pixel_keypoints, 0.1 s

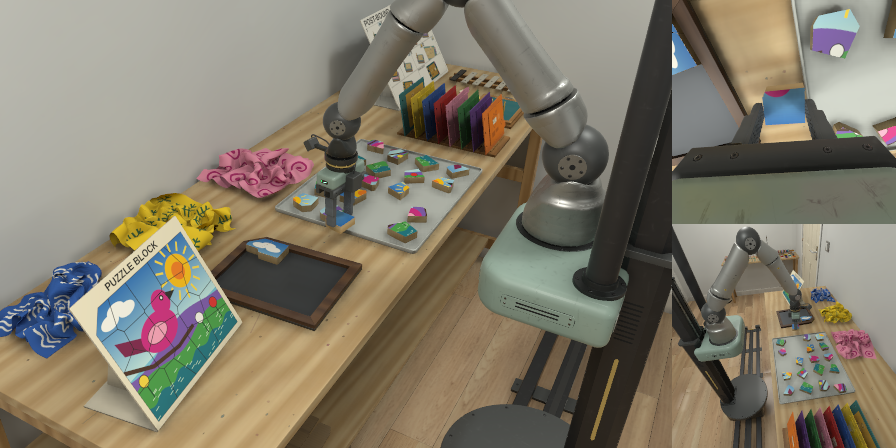R 9 -20 1498, -1 84 54, 61 -42 68, 51. Base. Camera 1651, 1 -85 -53

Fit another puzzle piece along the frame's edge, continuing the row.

R496418491490501490500479493
